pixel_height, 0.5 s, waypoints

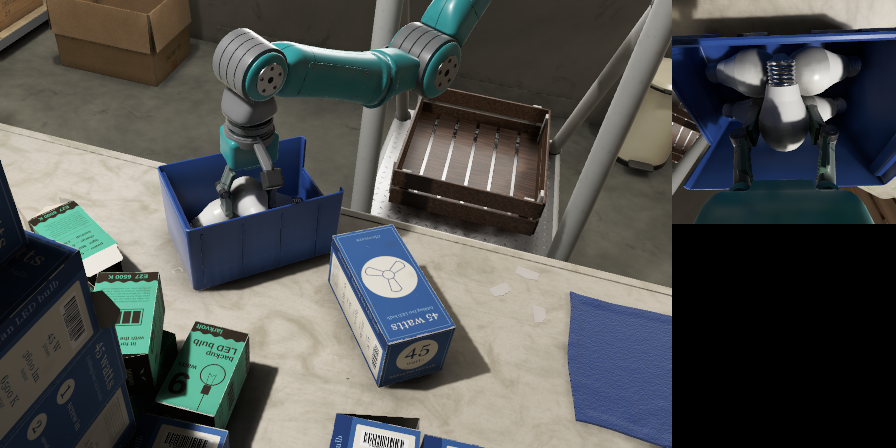R -82 638 742, -3 100 4, -89 -1 -45, 56. Camera 713, 5 67 74, 100 -8 0

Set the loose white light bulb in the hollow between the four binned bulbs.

R247201073501500499520
